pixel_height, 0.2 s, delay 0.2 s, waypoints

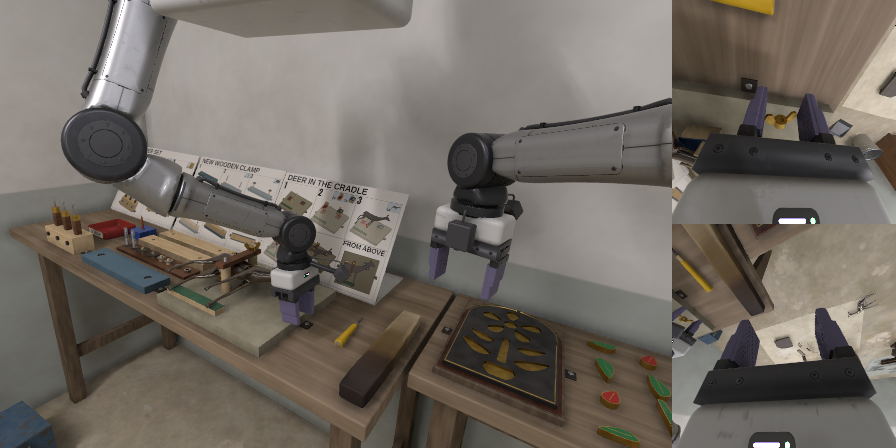R 202 226 472, 0 100 0, 72 0 -69, 70. L -55 401 633, 10 99 -7, -51 -1 -86, 39. Base. Camera 467, 2 31 95, 100 -6 0

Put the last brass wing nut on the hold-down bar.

R461276240 L271278112474482453461
